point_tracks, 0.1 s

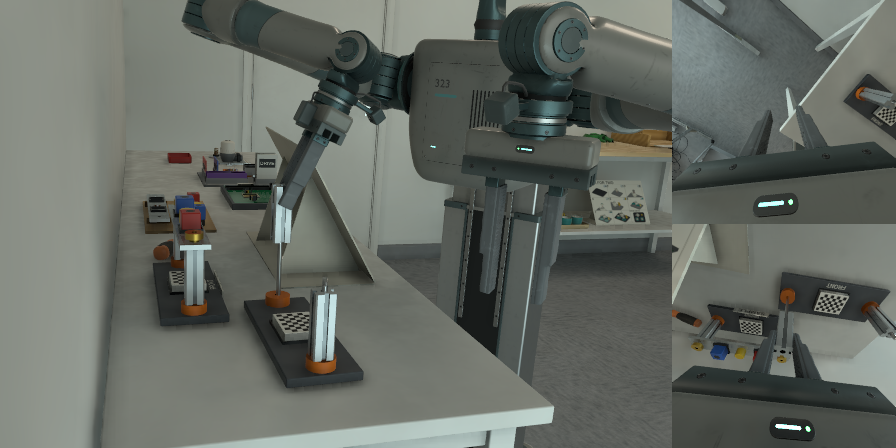R -85 -43 1105, -46 89 8, 31 25 -92, 29. L 193 67 724, -5 97 24, -87 -17 47, 44. Base. Camera 427, 5 -97 -24
0: (316.5, 132.6, 1.095)
1: (280.2, 194.2, 1.127)
2: (287.5, 200.6, 1.082)
10: (526.2, 176.1, 0.694)
11: (483.8, 278.5, 0.739)
12: (542.2, 291.0, 0.709)
base: (0.000, 0.000, 0.000)

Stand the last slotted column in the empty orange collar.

0: (315.7, 158.2, 1.104)
1: (280.5, 219.3, 1.133)
2: (286.2, 225.1, 1.097)
10: (525.7, 175.7, 0.695)
11: (483.6, 278.2, 0.739)
12: (541.9, 290.6, 0.709)
